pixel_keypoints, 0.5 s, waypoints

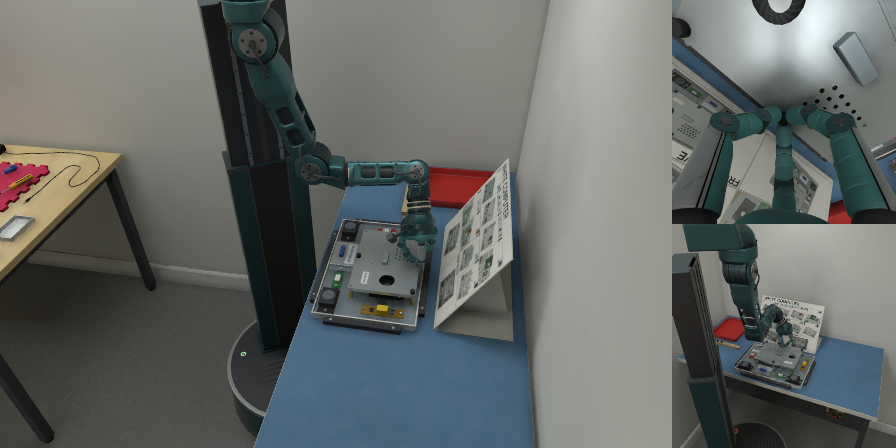R 220 96 1442, 5 79 62, -7 -61 79, 8, tips 0 -12 151, 10 6 151, -11 7 152. Base. Camera 1043, -5 -79 -62

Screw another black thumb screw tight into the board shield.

R582498500577557498581545501t500498500i501501500m498501500 B500500500
